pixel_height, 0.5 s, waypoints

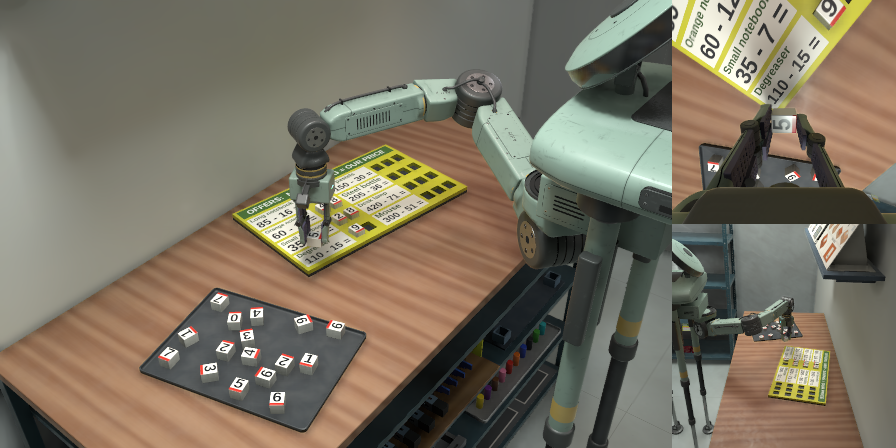R -81 920 1295, -1 100 0, 97 1 -24, 30. Base. Camera 1025, -2 57 82, 100 4 0

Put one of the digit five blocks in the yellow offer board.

R357207092500558499494 B500500500
